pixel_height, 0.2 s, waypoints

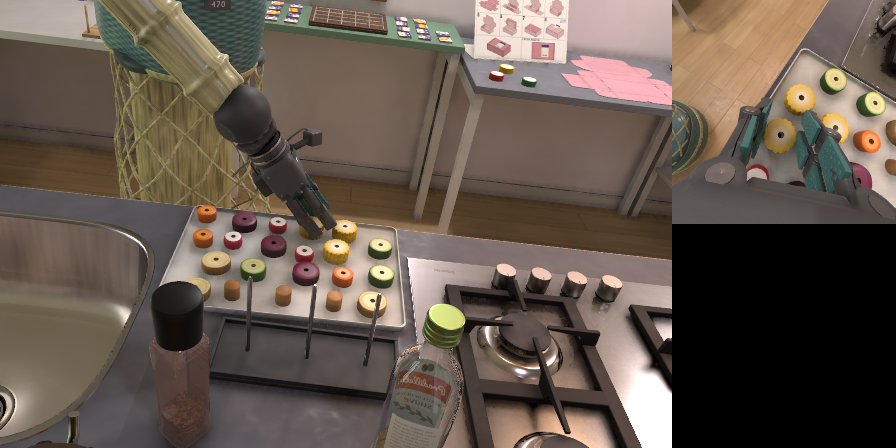R 28 550 824, 55 82 13, 23 0 -97, 42. Base. Camera 592, 6 56 82, 99 -11 0

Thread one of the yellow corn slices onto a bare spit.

R315214045499500500499 B500500500
